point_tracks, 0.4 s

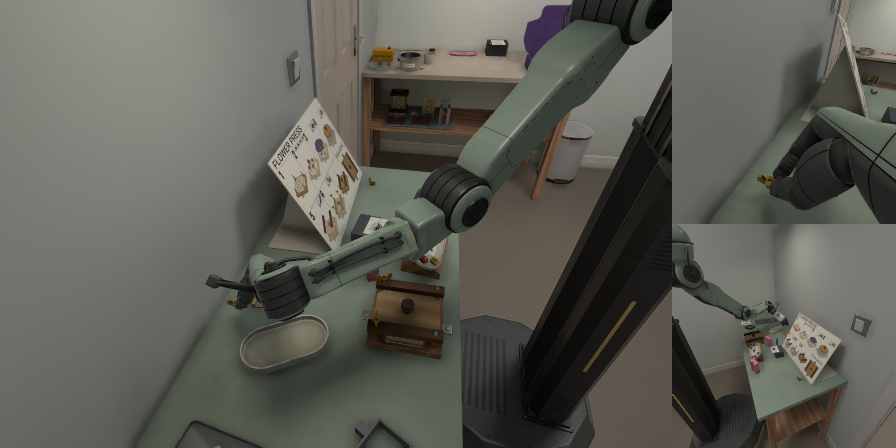R -198 157 791, -49 62 61, 10 -66 75, 0, tips 19 43 149, 23 61 150, 8 53 77, -13 50 69. Base. Camera 677, -4 -78 -62
0: (263.0, 265.6, 0.718)
1: (240.7, 300.4, 0.783)
2: (243.4, 292.9, 0.798)
3: (0.019, 0.043, 0.149)
4: (0.023, 0.061, 0.150)
5: (0.008, 0.053, 0.077)
6: (-0.013, 0.050, 0.069)
base: (0.000, 0.000, 0.000)

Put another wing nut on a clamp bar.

0: (274.3, 248.5, 0.691)
1: (249.3, 287.7, 0.752)
2: (251.1, 280.1, 0.767)
3: (0.020, 0.054, 0.146)
4: (0.023, 0.058, 0.148)
5: (0.008, 0.054, 0.076)
6: (-0.014, 0.052, 0.067)
